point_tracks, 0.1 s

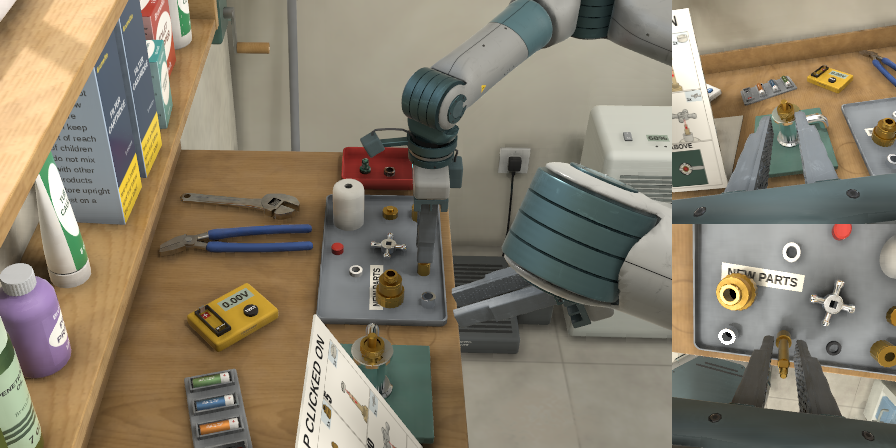R 134 35 1364, 1 78 63, 4 -63 78, 24. L 157 99 1098, -90 31 30, 4 -63 78, 26. Base. Camera 1775, -1 -78 -62
0: (428.1, 182.2, 1.289)
1: (424.5, 256.1, 1.347)
2: (423.6, 237.0, 1.382)
10: (560.4, 275.5, 1.062)
11: (462.7, 291.5, 1.116)
12: (465.3, 318.0, 1.080)
base: (0.000, 0.000, 0.000)

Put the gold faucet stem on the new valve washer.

0: (428.3, 183.6, 1.291)
1: (424.4, 257.3, 1.349)
2: (423.5, 238.2, 1.383)
10: (560.5, 275.4, 1.062)
11: (462.8, 291.4, 1.116)
12: (465.4, 317.9, 1.080)
